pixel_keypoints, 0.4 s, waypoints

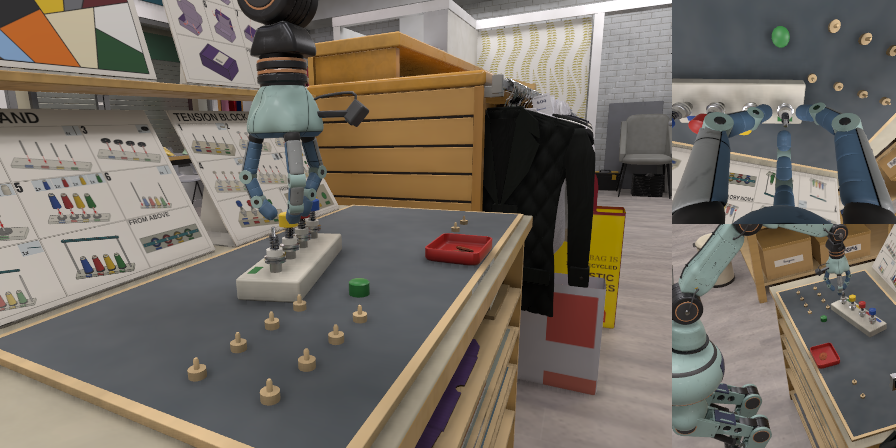R -60 -20 572, 3 98 21, -67 17 -72, 32, tips 0 -24 146, 21 12 146, -20 12 147. Base. Camera 221, -4 -98 -21

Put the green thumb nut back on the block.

R503378497521514501492528496t500500500i500500500m500500500 B500500500
